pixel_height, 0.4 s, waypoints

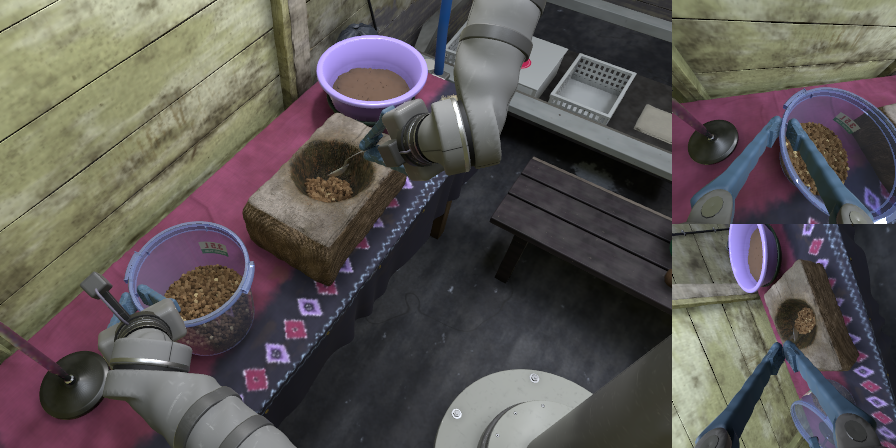R 46 576 558, -36 71 61, 43 70 -56, 0. L -320 691 353, -42 61 67, 85 0 53, 9. Camera 850, -2 81 58, 100 2 0

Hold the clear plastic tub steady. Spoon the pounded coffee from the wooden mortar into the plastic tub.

R372151264501504499499 L137299159500500501491
